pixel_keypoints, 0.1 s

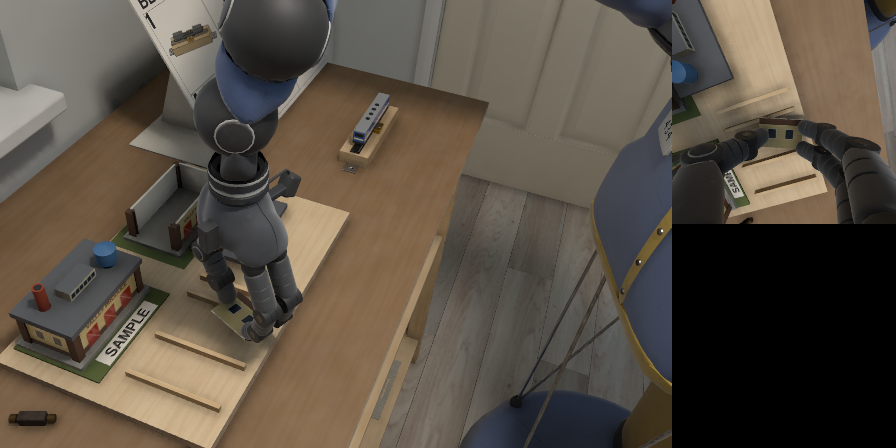R -108 96 785, -7 74 67, 72 50 -48, 36, tips 0 -32 177, 15 27 178, -15 27 178. Camera 667, 6 -74 -67

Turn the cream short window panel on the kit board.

R413497509408591508420628508t500508497i500494498m500495499
